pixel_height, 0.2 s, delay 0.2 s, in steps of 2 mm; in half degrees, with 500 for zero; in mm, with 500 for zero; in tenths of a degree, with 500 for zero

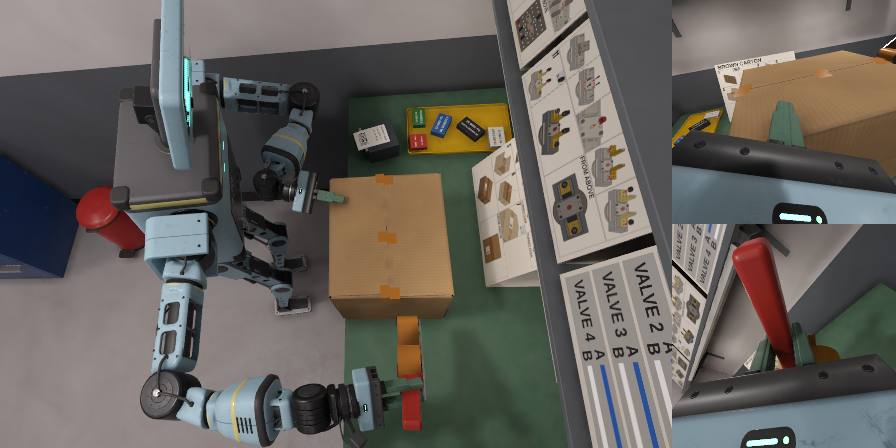R 40 899 31, 98 14 15, 2 66 -75, 22. L -124 1014 521, 97 10 -22, -24 35 -91, 0. Base. Camera 2171, -12 91 40, 99 13 0

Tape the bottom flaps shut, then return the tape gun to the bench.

R415388616508500501478 L339198578500500500500 B500500500
